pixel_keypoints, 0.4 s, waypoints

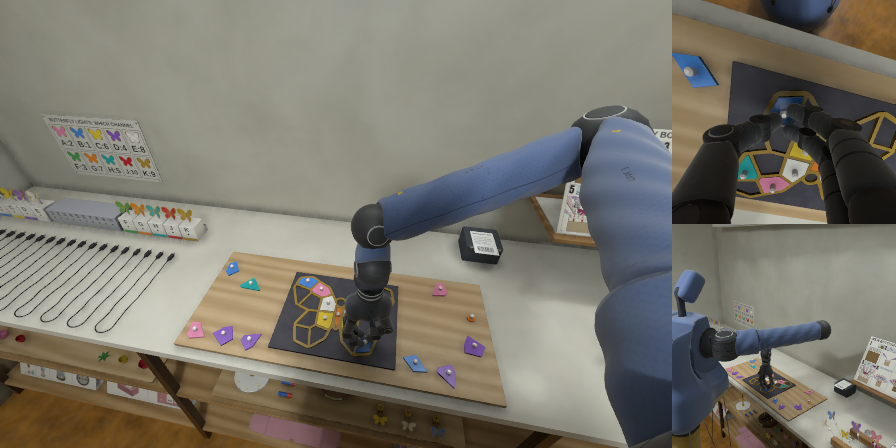R 77 296 803, 0 78 63, -100 0 0, 3, tips 0 -14 176, 15 12 178, -15 9 178. Head -17 38. Camera 788, 0 -78 -62

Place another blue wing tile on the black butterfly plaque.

R531627505530668505525668505t500501500i500498499m500500500 E504500
